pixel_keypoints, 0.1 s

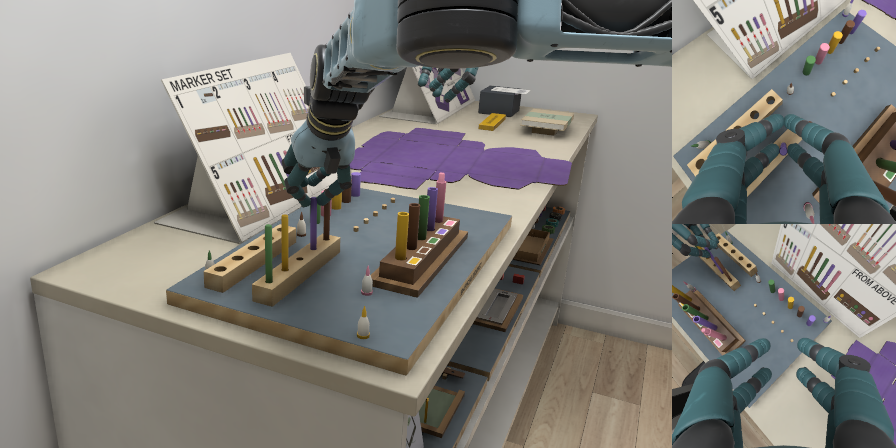R 182 -247 1194, -53 83 14, -32 -36 88, 27, tips 19 -22 131, 19 22 131, -19 22 131, -19 -22 131. L -36 -52 977, -19 58 79, 95 -10 30, 0, tips 19 7 131, 19 -7 131, -19 -13 131, -19 12 132. Base. Camera 456, 3 -93 -37

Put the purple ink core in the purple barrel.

R637208500605298500594291500t500500500i500500500m500500500r500500500 L490341492t500496497i500508495m500512496r500489496 B500500500
